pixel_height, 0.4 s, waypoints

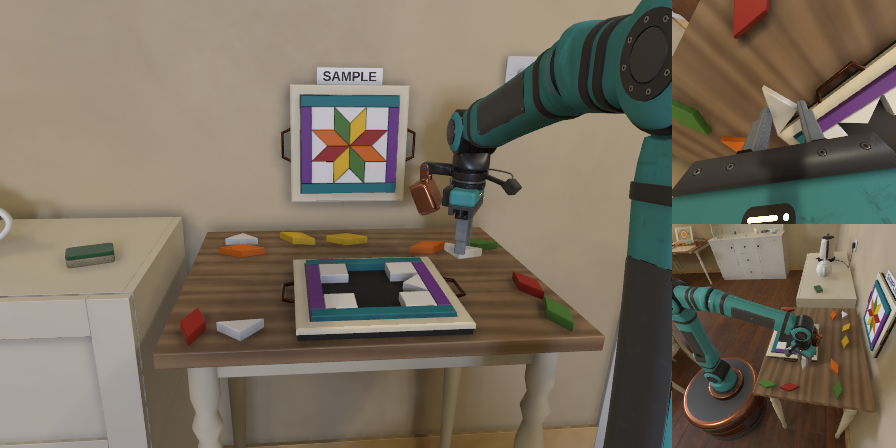R 258 350 940, 0 100 0, -42 0 -91, 37. Base. Camera 424, 0 31 95, 100 -1 0

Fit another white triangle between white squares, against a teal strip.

R392245076500455500464 B500500500
